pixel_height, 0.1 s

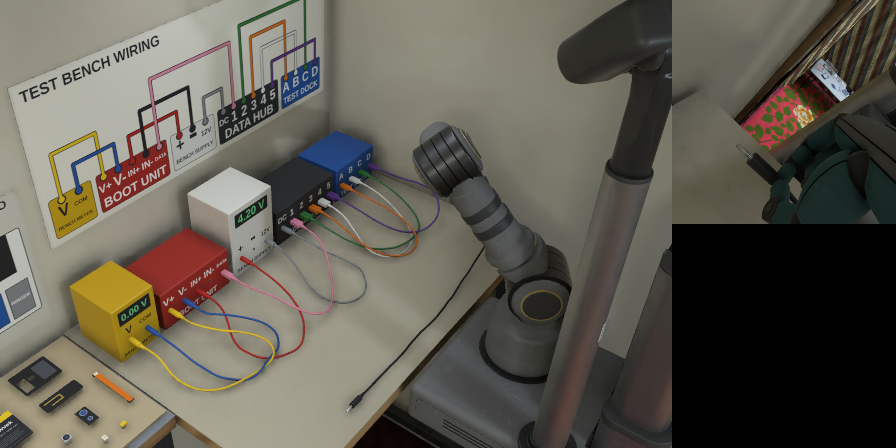R 329 957 1208, -1 100 8, 80 6 -60, 0, tips 14 34 90, 16 45 91, 6 37 53. Base. Camera 995, 1 61 80, 100 -2 0

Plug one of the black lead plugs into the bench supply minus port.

R465219098499475499500t504522484i505479483m500500500 B500500500
